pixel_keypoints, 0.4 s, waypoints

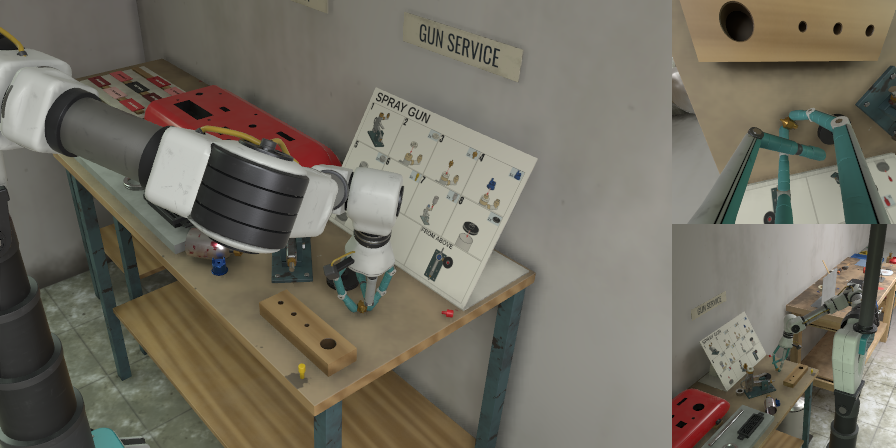R 49 155 1243, -4 67 74, -14 -74 66, 43, tips 0 54 154, 14 8 201, -12 7 199. Base. Camera 814, 0 -84 -54

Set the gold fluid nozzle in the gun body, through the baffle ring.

R530555497528634503522600495t500500501i484497495m512503497 B500500500
